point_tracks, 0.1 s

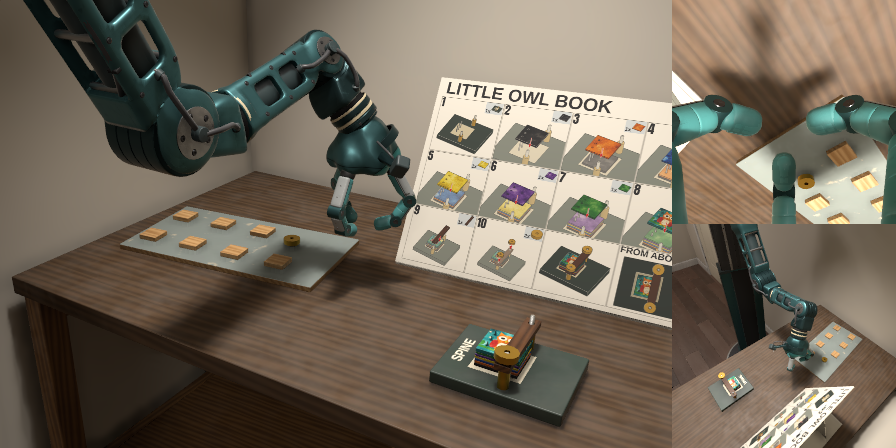R 34 8 989, -2 92 39, -100 -4 2, 37, tips 0 -27 136, 23 13 137, -23 13 136. Base. Camera 1330, 2 -92 -39
0: (362.7, 146.4, 0.943)
1: (379.4, 229.3, 0.989)
2: (339.2, 227.8, 0.990)
3: (0.000, -0.027, 0.136)
4: (0.023, 0.013, 0.137)
5: (-0.023, 0.013, 0.136)
base: (0.000, 0.000, 0.000)

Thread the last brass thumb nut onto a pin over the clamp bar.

0: (338.3, 136.9, 0.984)
1: (355.1, 216.1, 1.033)
2: (316.6, 216.3, 1.028)
4: (0.023, 0.014, 0.137)
5: (-0.022, 0.014, 0.136)
